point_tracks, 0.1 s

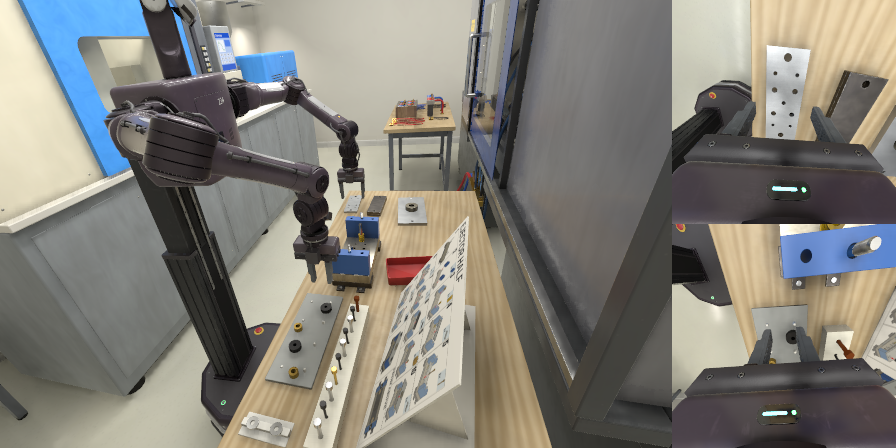R -39 144 849, 10 87 49, 97 3 -26, 34. L 74 -125 1393, 11 87 49, 97 1 -24, 80. Base. Camera 624, -10 -87 -49
0: (314.8, 239.0, 0.790)
1: (311.2, 275.8, 0.856)
2: (330.4, 277.3, 0.842)
10: (349.5, 168.9, 1.335)
11: (363.0, 194.6, 1.381)
12: (340.8, 194.8, 1.405)
base: (0.000, 0.000, 0.000)

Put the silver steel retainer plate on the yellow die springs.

0: (314.8, 239.0, 0.790)
1: (311.1, 275.8, 0.856)
2: (330.5, 277.3, 0.841)
10: (349.7, 170.2, 1.337)
11: (363.2, 195.7, 1.384)
12: (341.0, 195.9, 1.408)
